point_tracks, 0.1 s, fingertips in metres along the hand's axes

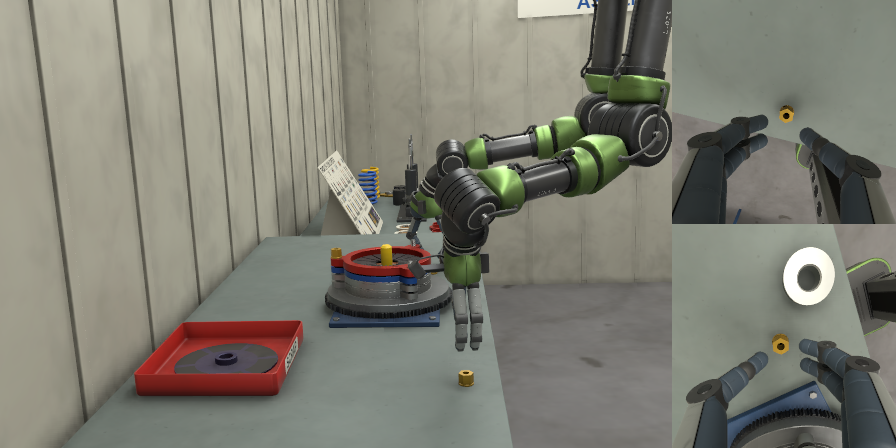R 235 68 1891, 11 98 17, 86 -1 -50, 34, tips 0 -26 146, 12 25 146, -12 25 146. L 205 179 1239, 6 99 12, 0 -12 99, 34, tips 0 26 146, 12 -26 146, -12 -25 146. Base. Camera 519, -6 -98 -20
0: (426.9, 202.4, 1.870)
1: (421.4, 250.9, 1.905)
2: (441.8, 251.0, 1.877)
3 thumb: (0.000, -0.026, 0.146)
4 index: (0.012, 0.025, 0.146)
5 middle: (-0.012, 0.025, 0.146)
10: (460.8, 260.9, 1.224)
11: (460.9, 330.8, 1.266)
12: (466.5, 339.7, 1.212)
13 thumb: (0.000, 0.026, 0.146)
14 index: (0.012, -0.026, 0.146)
15 middle: (-0.012, -0.025, 0.146)
base: (0.000, 0.000, 0.000)

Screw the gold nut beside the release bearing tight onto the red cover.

0: (426.6, 205.8, 1.874)
1: (421.1, 254.1, 1.908)
2: (441.4, 254.3, 1.881)
3 thumb: (0.000, -0.026, 0.145)
4 index: (0.012, 0.024, 0.146)
5 middle: (-0.012, 0.024, 0.146)
10: (461.0, 260.9, 1.224)
11: (461.1, 330.7, 1.266)
12: (466.7, 339.6, 1.212)
13 thumb: (0.000, 0.026, 0.145)
14 index: (0.012, -0.026, 0.147)
15 middle: (-0.012, -0.026, 0.146)
